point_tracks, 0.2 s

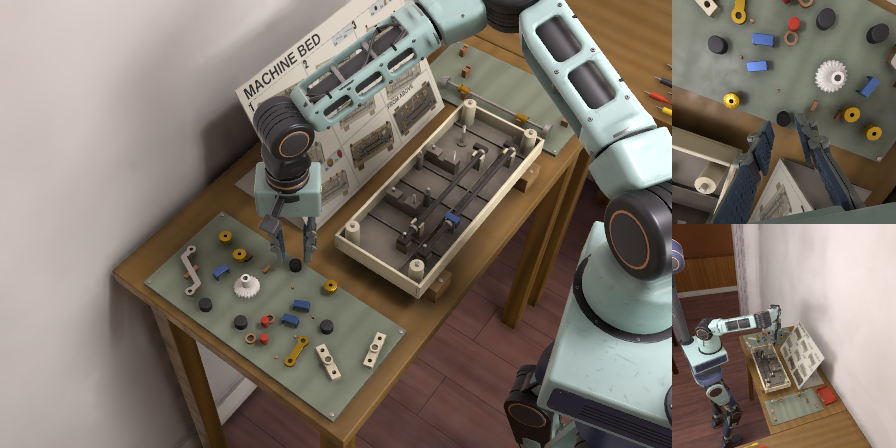R -69 41 1281, 1 61 79, -100 0 1, 31. Base. Camera 1093, -1 -61 -79
0: (288.9, 202.1, 1.185)
1: (308.6, 248.5, 1.280)
2: (277.1, 248.4, 1.281)
base: (0.000, 0.000, 0.000)

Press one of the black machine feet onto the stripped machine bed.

0: (289.7, 202.2, 1.186)
1: (308.9, 248.5, 1.281)
2: (277.4, 248.4, 1.281)
